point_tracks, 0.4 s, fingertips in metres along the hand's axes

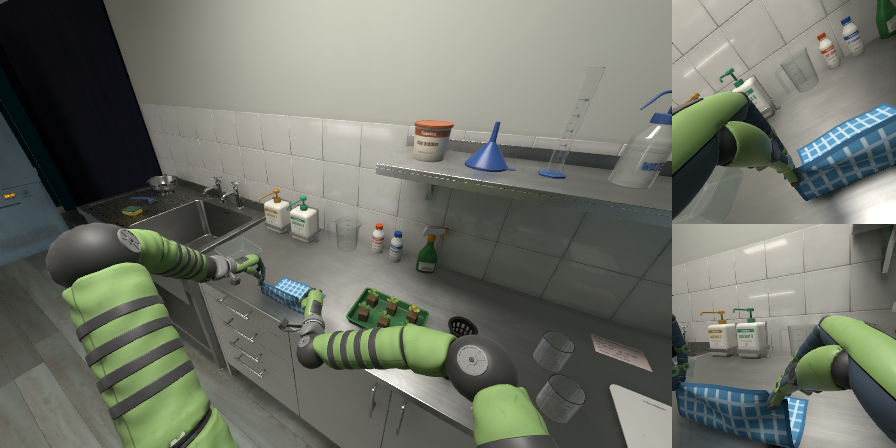R -114 258 873, -40 17 90, 43 -83 35, 0, tips 17 30 146, 15 40 144, 6 36 75. L -280 208 961, 20 66 72, -48 71 -52, 0, tips 16 -29 146, 15 -44 145, 7 -36 75. Camera 746, 0 -87 -49
0: (312.7, 302.3, 0.765)
1: (300.2, 301.3, 0.870)
2: (303.0, 295.8, 0.877)
3 thumb: (0.017, 0.030, 0.146)
4 index: (0.015, 0.040, 0.144)
5 middle: (0.006, 0.036, 0.075)
10: (245.8, 260.6, 0.874)
11: (258.5, 280.6, 0.956)
12: (261.9, 276.2, 0.966)
13 thumb: (0.016, -0.029, 0.146)
14 index: (0.015, -0.044, 0.145)
15 middle: (0.007, -0.036, 0.075)

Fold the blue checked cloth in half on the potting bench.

0: (313.6, 300.1, 0.768)
1: (300.6, 300.1, 0.871)
2: (303.5, 294.6, 0.879)
3 thumb: (0.017, 0.055, 0.143)
4 index: (0.020, 0.018, 0.131)
5 middle: (0.006, 0.036, 0.069)
10: (247.6, 258.4, 0.878)
11: (259.2, 279.4, 0.957)
12: (262.6, 275.0, 0.968)
13 thumb: (0.017, -0.055, 0.143)
14 index: (0.021, -0.018, 0.130)
15 middle: (0.007, -0.036, 0.070)
